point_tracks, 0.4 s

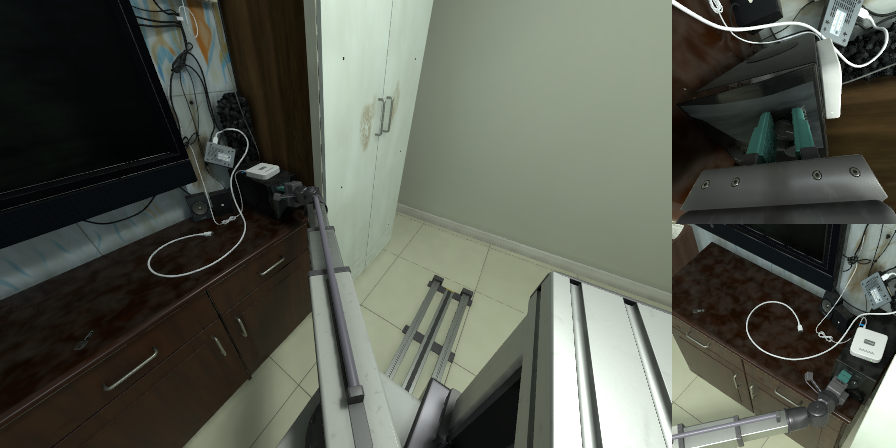R -229 -137 988, -78 -18 60, -9 -91 -39, 22. Camera 595, 0 -81 -58
0: (300.9, 194.2, 0.916)
1: (282.6, 195.8, 0.997)
2: (280.8, 186.3, 0.980)

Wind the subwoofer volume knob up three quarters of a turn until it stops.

0: (300.8, 194.1, 0.915)
1: (279.2, 194.2, 0.980)
2: (283.4, 188.1, 0.992)
